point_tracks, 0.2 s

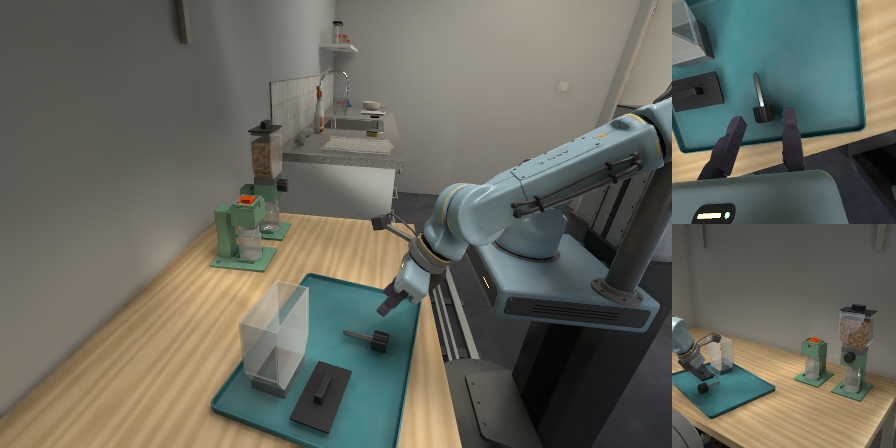R 95 118 590, -53 69 50, 32 -38 87, 45. Camera 1291, 4 -90 -43
0: (435.6, 245.1, 0.531)
1: (385.8, 301.0, 0.562)
2: (392.5, 280.5, 0.618)

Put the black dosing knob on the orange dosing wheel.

0: (449.9, 264.9, 0.514)
1: (398.3, 321.7, 0.546)
2: (404.0, 298.6, 0.602)
